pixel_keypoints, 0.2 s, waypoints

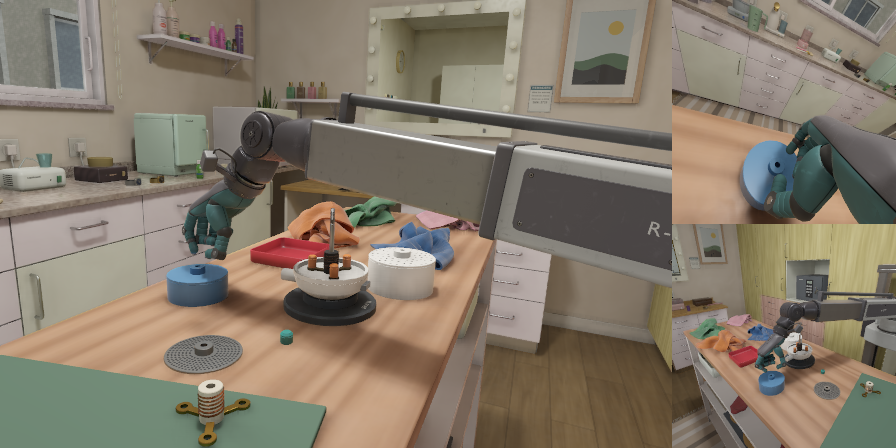R -216 56 737, -15 99 1, -72 -12 68, 15, tips 17 24 104, 17 72 105, 7 36 86, -8 30 75, -18 31 67. Base. Camera 284, 3 -98 -22

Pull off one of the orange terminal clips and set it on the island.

R385419477388533490378530489t500501500i500499500m500500500r500501502l500501504 B500500500
